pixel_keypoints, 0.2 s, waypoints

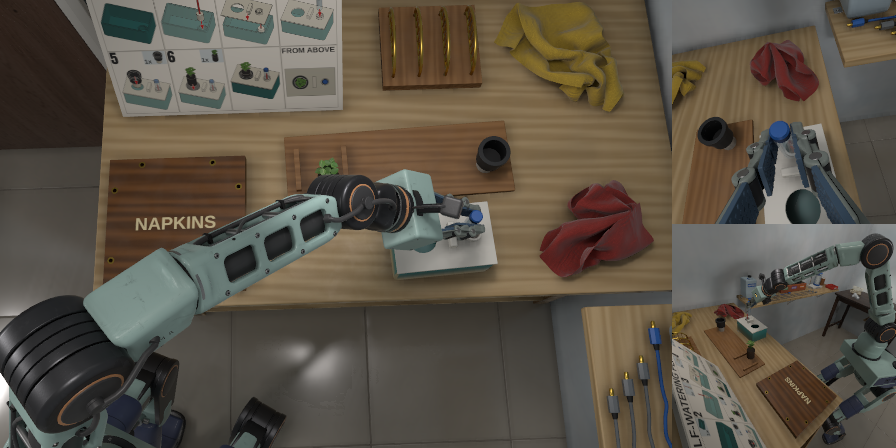R 203 -6 948, 70 7 71, 16 96 -25, 18. Base. Camera 1105, 0 -25 -97

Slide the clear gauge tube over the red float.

R589481501633477501638507502 B500500500
